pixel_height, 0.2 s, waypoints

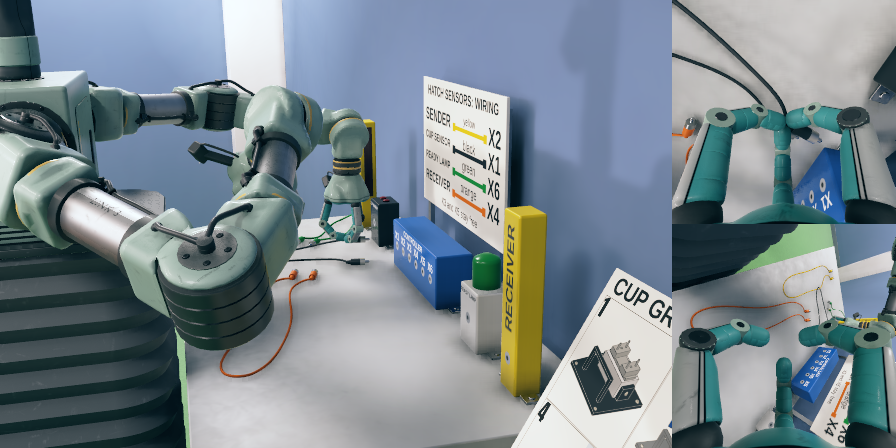R -135 282 1089, -29 63 72, 65 -43 63, 34, tips 0 -25 133, 22 12 133, -22 12 133. L 5 490 1591, -4 100 -2, 54 4 84, 3, tips 0 11 132, 6 -3 131, -8 -7 132. Base. Camera 530, -1 27 96, 100 3 0

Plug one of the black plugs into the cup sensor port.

R249208248500500500501t500499500i498499499m502499499 L342238046500500499499t500499500i499500500m500502500 B500500500
